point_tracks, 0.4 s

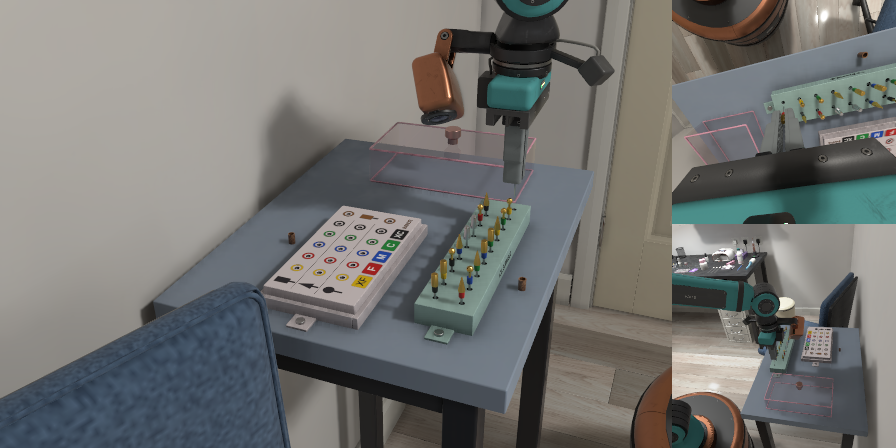R 210 -63 882, 5 88 47, -43 44 -79, 5. Camera 442, -5 -88 -47
0: (520.3, 69.7, 0.826)
1: (515.8, 165.3, 0.892)
2: (510.7, 173.6, 0.872)

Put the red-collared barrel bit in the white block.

0: (462.6, 53.0, 0.792)
1: (462.4, 153.7, 0.858)
2: (455.7, 162.0, 0.838)
